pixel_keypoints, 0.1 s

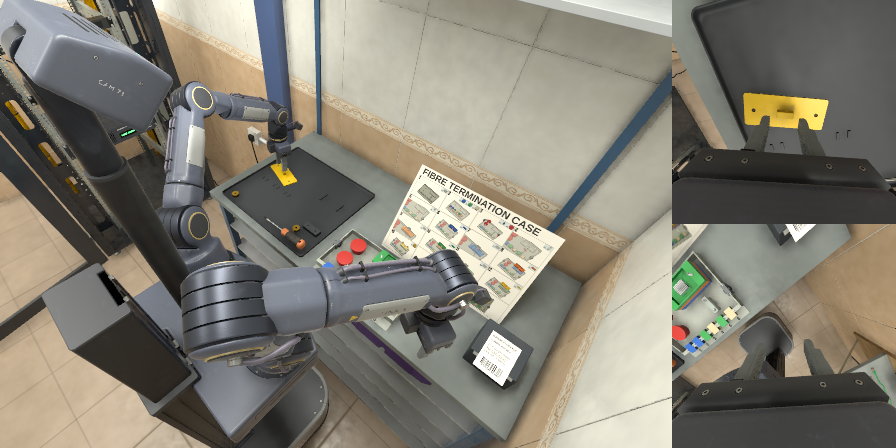R 161 227 666, -2 65 76, 27 74 -62, 56. L -215 -237 1318, -3 66 75, 50 66 -56, 40. Base. Camera 902, 2 -65 -76

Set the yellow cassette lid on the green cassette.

R593627500 L442372499 B500500500
